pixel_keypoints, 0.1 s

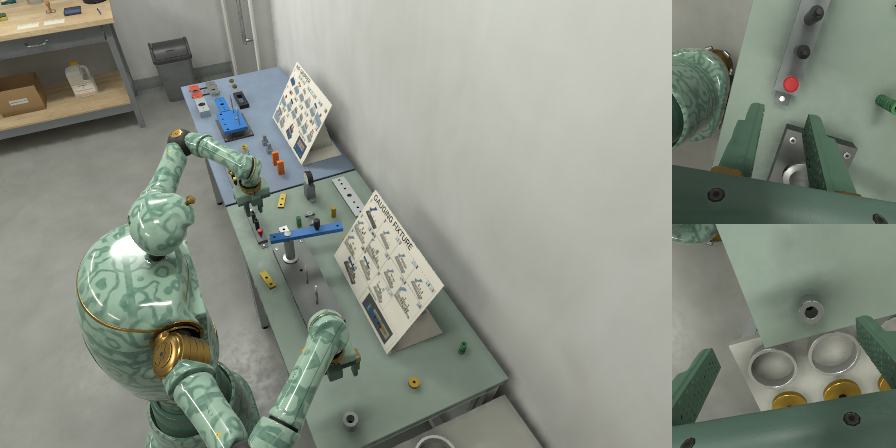R -12 370 1096, 2 71 71, 94 -25 22, 110. L -281 -45 1571, -5 60 80, 88 -35 32, 32. Base. Camera 1252, -2 -70 -71

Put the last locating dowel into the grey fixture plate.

R492691500468742500519715500 L413440534423470533409477534
